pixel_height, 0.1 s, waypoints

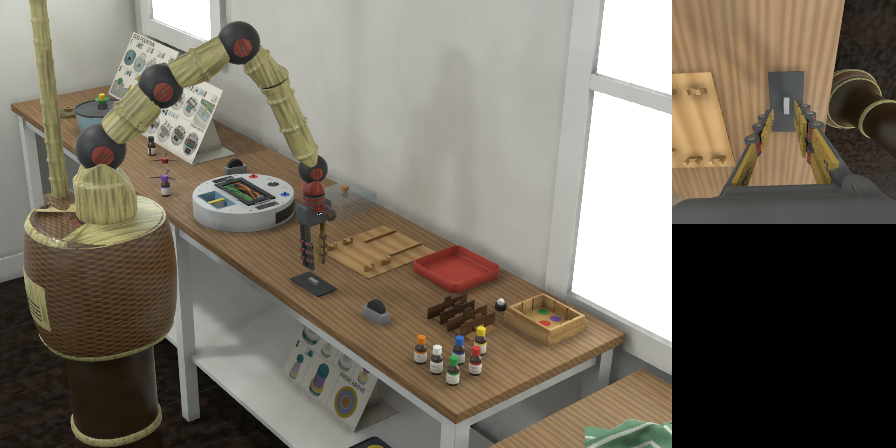R -57 1312 2589, 2 100 0, -77 1 -63, 34. Base. Camera 1400, 0 42 91, 100 0 0

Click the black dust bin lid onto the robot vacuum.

R316260086500503501500 B500500500
